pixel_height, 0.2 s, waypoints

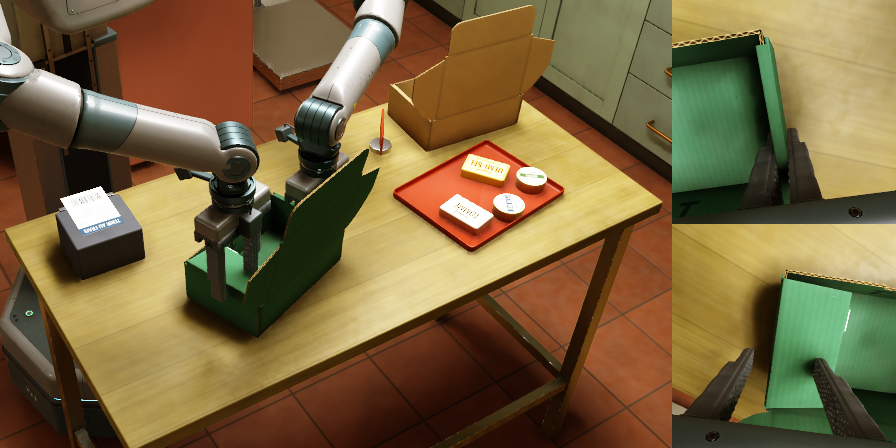R -103 1058 1063, 0 100 1, 57 -1 82, 70. L 27 1127 1245, 1 100 -1, 58 0 82, 9. Base. Camera 1148, 4 66 75, 100 -6 0

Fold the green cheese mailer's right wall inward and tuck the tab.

R234278089500501499501 L313239018500499501491 B500500500
